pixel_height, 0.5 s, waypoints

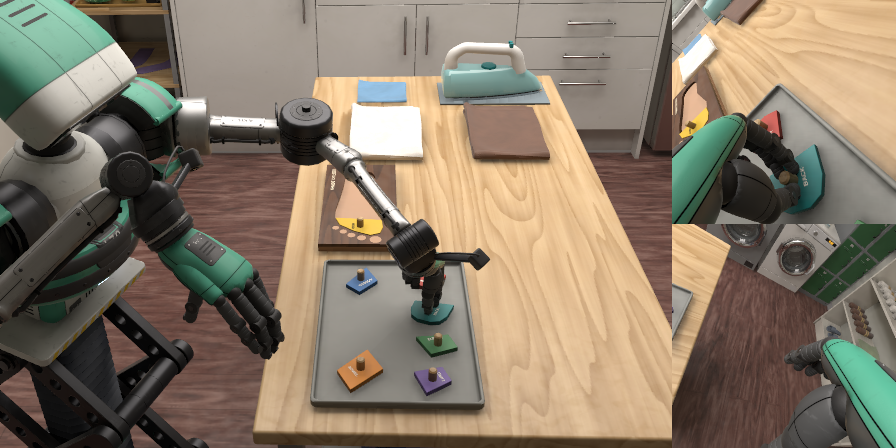R -142 614 732, 0 100 0, 92 0 -39, 96, tips 15 -12 123, 21 106 124, 4 106 125, -13 107 122, -28 104 102. L 143 869 1085, 0 100 0, -27 0 -96, 8, tips 15 -34 124, 24 -56 125, 6 -58 124, -10 -41 64, -21 -39 58. Base. Camera 899, -1 54 84, 100 3 0

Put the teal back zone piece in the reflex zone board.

R231324285499500500500 L429298040501500500492t501496499i500504499m500501500r500499496l500499496 B500500500
